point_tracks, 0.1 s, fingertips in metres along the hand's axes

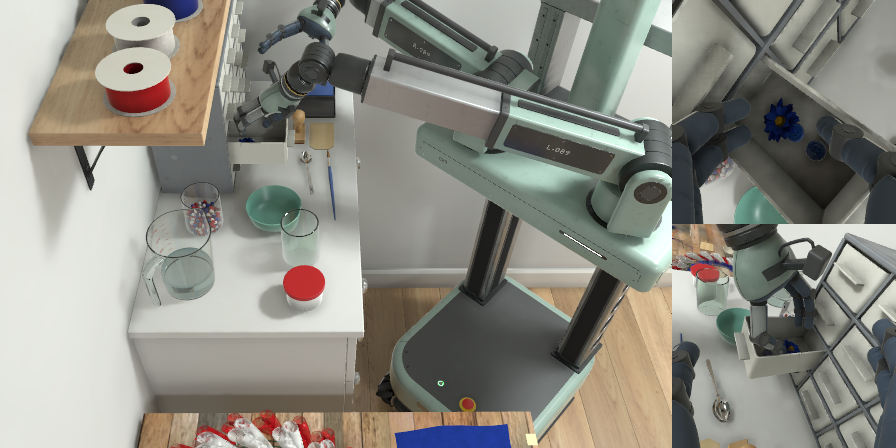R -90 -350 1455, -43 84 -33, -87 -48 -8, 126, tips 0 -75 146, 12 74 147, -12 74 147. L -175 -217 1452, -57 36 74, 74 -18 65, 50, tips 0 34 146, 12 -33 147, -12 -33 147. Camera 1083, 1 -67 -74
0: (317.5, 20.4, 1.495)
1: (322.8, 78.1, 1.461)
2: (263.5, 44.4, 1.448)
3 thumb: (0.000, -0.075, 0.146)
4 index: (0.012, 0.074, 0.147)
5 middle: (-0.012, 0.074, 0.147)
10: (282.3, 95.0, 1.363)
11: (266.9, 121.4, 1.475)
12: (240.7, 124.1, 1.429)
13 thumb: (0.000, 0.034, 0.146)
14 index: (0.012, -0.033, 0.147)
15 middle: (-0.012, -0.033, 0.147)

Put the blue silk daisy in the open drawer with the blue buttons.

0: (317.4, 20.4, 1.495)
1: (322.7, 78.1, 1.461)
2: (263.4, 44.5, 1.449)
10: (293.9, 78.4, 1.330)
11: (277.9, 106.7, 1.442)
12: (250.3, 108.9, 1.395)
14 index: (0.012, -0.038, 0.146)
15 middle: (-0.012, -0.034, 0.147)
